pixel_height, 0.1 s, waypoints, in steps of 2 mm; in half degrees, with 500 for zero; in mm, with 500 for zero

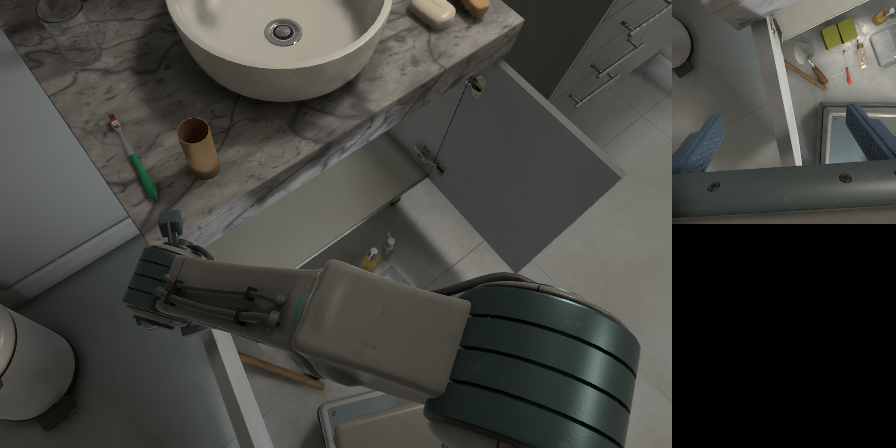R -160 701 203, -8 98 20, 95 1 32, 110. Camera 1496, 5 90 43, 100 -5 0

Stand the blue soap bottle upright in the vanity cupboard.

R259280378507496502500
